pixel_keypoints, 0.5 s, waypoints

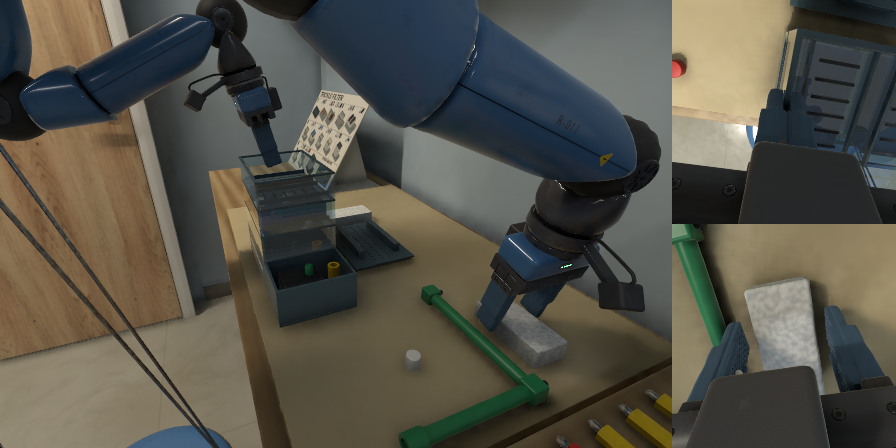R 231 114 449, -6 78 62, 94 -16 30, 64. L -118 -121 628, 25 84 48, 37 38 -85, 4. Base. Camera 347, -2 -91 -42

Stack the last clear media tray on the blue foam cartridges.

R713525502659633515685621488 L411301500438405490433398510 B500500500
